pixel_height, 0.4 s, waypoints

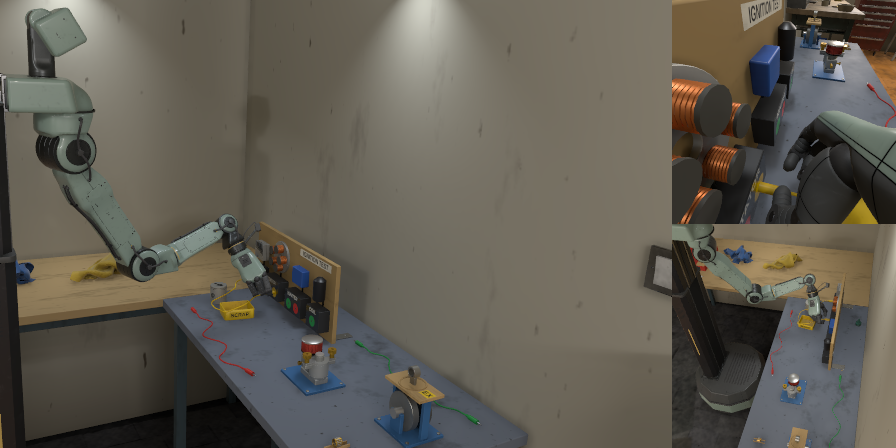R -183 760 2050, 37 87 33, 41 17 -90, 11, tips 22 35 129, 24 78 130, 8 53 89, -13 49 79. Base. Camera 830, 2 24 97, 100 -7 0

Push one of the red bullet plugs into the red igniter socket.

R260297074504522494500t500499500i500500500m500500501r500500500 B500500500
